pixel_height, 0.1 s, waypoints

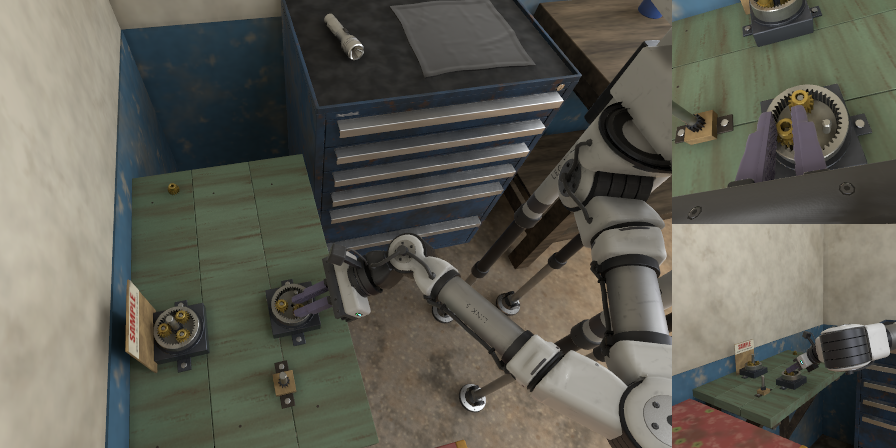R -19 714 273, -80 57 -17, -21 -1 98, 15. Camera 786, 5 85 53, 100 -6 0

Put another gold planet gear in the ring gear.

R300306066499500501485
